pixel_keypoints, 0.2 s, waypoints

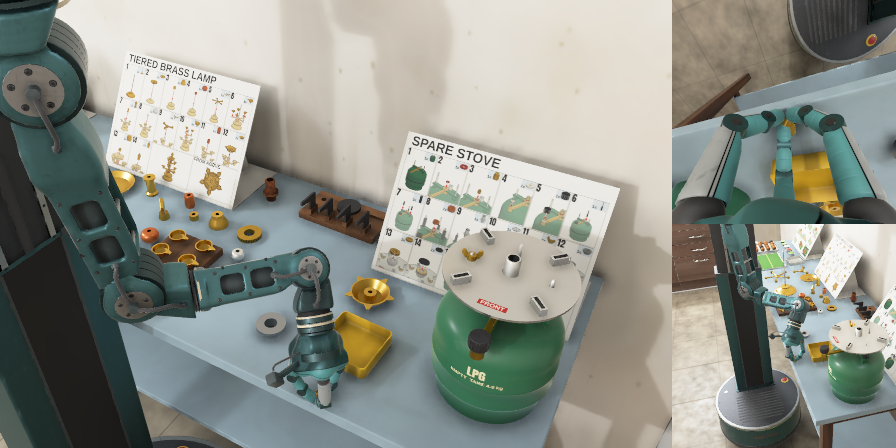R -29 296 1116, 0 80 60, -24 -58 77, 5, tips 0 -9 151, 10 6 152, -10 6 152. Base. Camera 928, 0 -80 -61

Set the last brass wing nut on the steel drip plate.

R481684500484762502481749498t500502499i490496495m512495493 B500500500
